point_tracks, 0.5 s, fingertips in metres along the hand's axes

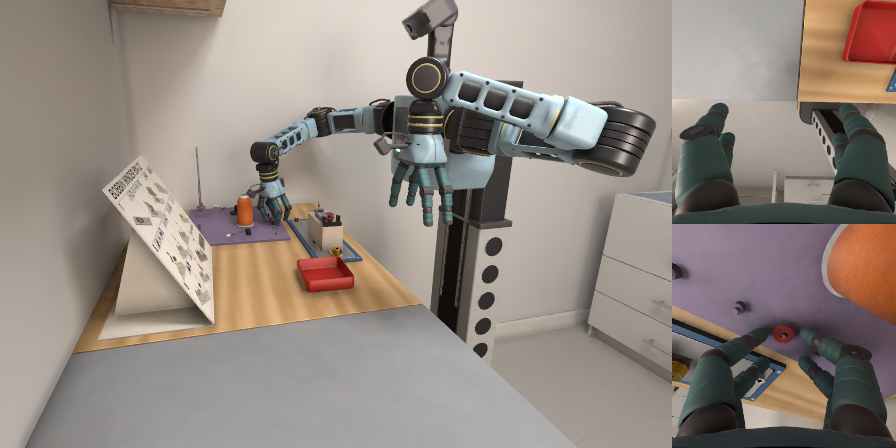R -197 -20 1363, 10 91 41, -76 -20 62, 32, tips 18 -25 131, 19 24 131, -19 25 131, -19 -24 131. L 149 -28 750, -2 96 29, -31 -28 91, 112, tips 19 66 131, 19 -66 131, -19 -66 131, -19 66 131. Base. Camera 406, 2 -96 -29
0: (269.1, 182.5, 1.313)
1: (280.5, 218.6, 1.347)
2: (269.7, 215.5, 1.379)
3 thumb: (0.018, -0.025, 0.131)
4 index: (0.019, 0.024, 0.131)
5 middle: (-0.019, 0.025, 0.131)
6 ring: (-0.019, -0.024, 0.131)
10: (422.7, 139.9, 0.715)
11: (400.9, 199.0, 0.809)
12: (437.1, 217.0, 0.690)
13 thumb: (0.019, 0.066, 0.131)
14 index: (0.019, -0.066, 0.131)
15 middle: (-0.019, -0.066, 0.131)
16 ring: (-0.019, 0.066, 0.131)
base: (0.000, 0.000, 0.000)

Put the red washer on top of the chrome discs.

0: (269.0, 182.6, 1.314)
1: (278.5, 218.1, 1.352)
2: (271.2, 216.1, 1.374)
3 thumb: (0.018, -0.016, 0.129)
4 index: (0.019, 0.012, 0.128)
5 middle: (-0.019, 0.013, 0.128)
6 ring: (-0.019, -0.012, 0.128)
10: (422.7, 139.9, 0.715)
11: (400.8, 199.0, 0.809)
12: (437.1, 217.0, 0.690)
